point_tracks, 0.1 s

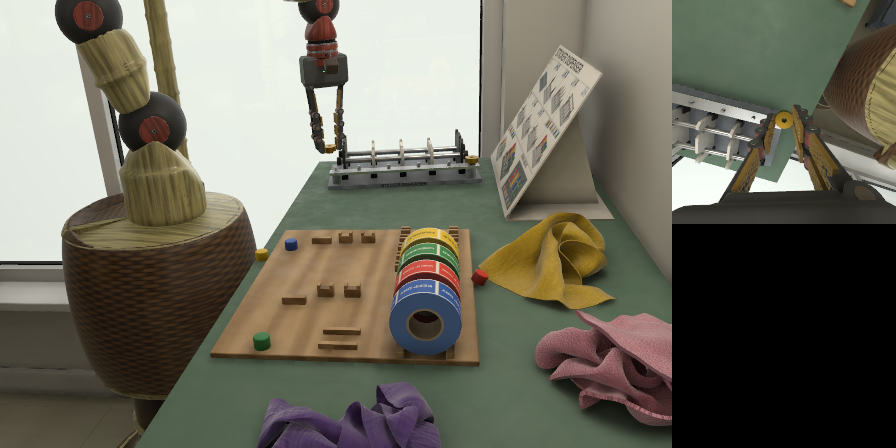R -15 -177 1362, 7 93 36, -96 15 -22, 27. Camera 450, -7 -93 -36
0: (323.9, 83.2, 1.319)
1: (338.7, 138.6, 1.367)
2: (317.4, 141.4, 1.357)

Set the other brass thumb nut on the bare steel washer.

0: (328.7, 83.2, 1.354)
1: (336.9, 138.0, 1.400)
2: (328.1, 139.2, 1.395)
